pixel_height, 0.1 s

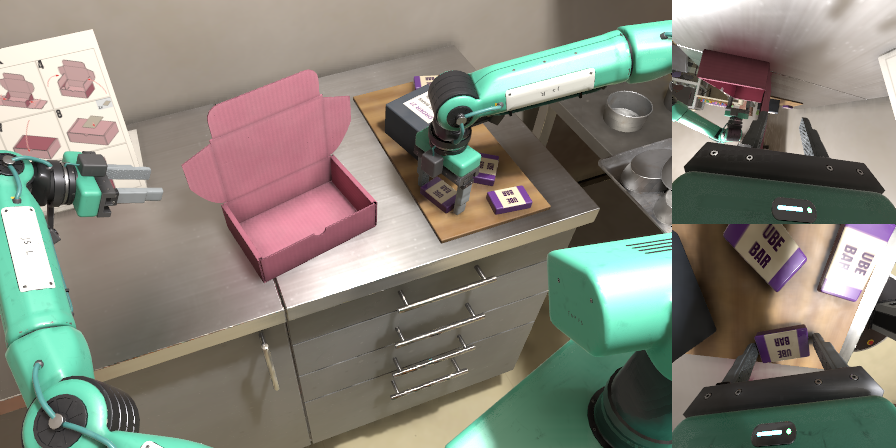R 161 760 709, 0 100 0, 61 0 -79, 82. L -336 652 648, 74 50 46, -53 0 85, 48. Base. Camera 786, -3 76 64, 100 4 0

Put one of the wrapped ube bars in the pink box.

R440192025500500500497 L147183134
